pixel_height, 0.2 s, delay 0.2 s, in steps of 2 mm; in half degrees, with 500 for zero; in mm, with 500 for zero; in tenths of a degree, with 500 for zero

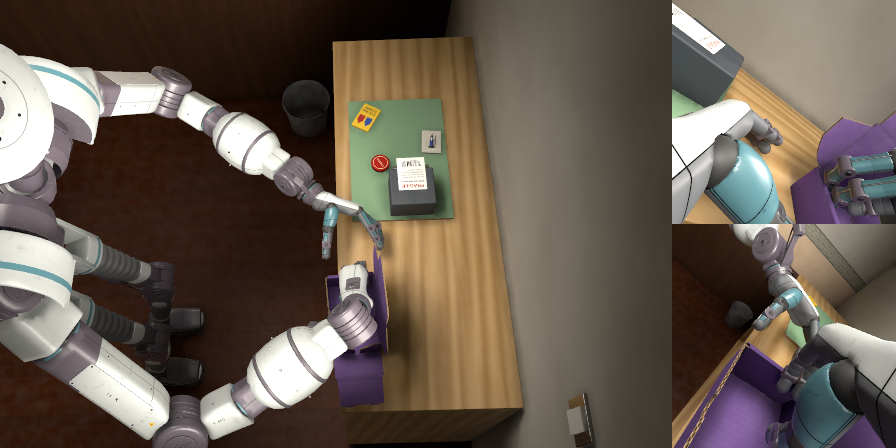R 10 1525 507, 18 98 9, -2 -9 100, 40, tips 21 28 153, 30 88 155, 6 88 154. L -5 1538 634, 19 29 -94, -97 -7 -21, 119, tips 22 13 152, 30 -130 153, 5 -130 154. Base. Camera 2393, -3 91 42, 100 3 0

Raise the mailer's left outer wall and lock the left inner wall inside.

R358292434500500500501t500501500i500499499m500501500 L347247424498505501500t499500500i500500500m500500500 B500500500
